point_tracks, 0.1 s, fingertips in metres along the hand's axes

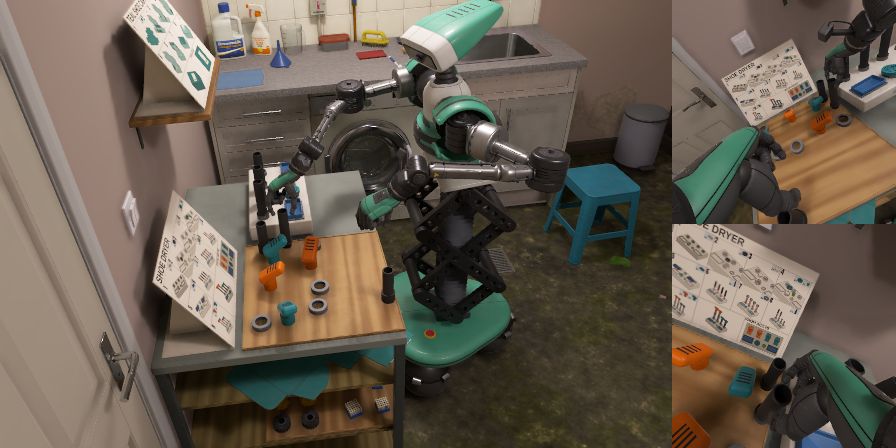R -169 -39 1742, 5 93 37, -100 5 2, 27, tips 15 18 124, 15 76 125, 6 44 74, -10 40 66, -21 39 60. L 102 1 1510, 3 68 74, 99 -12 7, 29, tips 15 -16 125, 15 -77 126, 7 -44 74, -10 -41 66, -21 -39 59. Base. Camera 1118, -6 -81 -58
0: (277.8, 173.8, 1.698)
1: (288.9, 210.1, 1.742)
2: (273.9, 210.9, 1.743)
3 thumb: (0.015, 0.018, 0.124)
4 index: (0.015, 0.076, 0.125)
5 middle: (0.006, 0.044, 0.074)
6 ring: (-0.010, 0.040, 0.066)
7 little: (-0.021, 0.039, 0.060)
10: (373.3, 191.9, 1.422)
11: (381.3, 222.5, 1.512)
12: (363.5, 224.6, 1.509)
13 thumb: (0.015, -0.016, 0.125)
14 index: (0.015, -0.077, 0.126)
15 middle: (0.007, -0.044, 0.074)
16 ring: (-0.010, -0.041, 0.066)
17 little: (-0.021, -0.039, 0.059)
base: (0.000, 0.000, 0.000)

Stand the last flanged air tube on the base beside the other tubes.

0: (278.2, 174.9, 1.702)
1: (288.3, 211.2, 1.745)
2: (275.1, 211.9, 1.746)
3 thumb: (0.015, 0.022, 0.124)
4 index: (0.015, 0.072, 0.125)
7 little: (-0.021, 0.040, 0.060)
10: (373.4, 191.8, 1.422)
11: (381.4, 222.4, 1.512)
12: (363.5, 224.5, 1.509)
17 little: (-0.022, -0.039, 0.059)
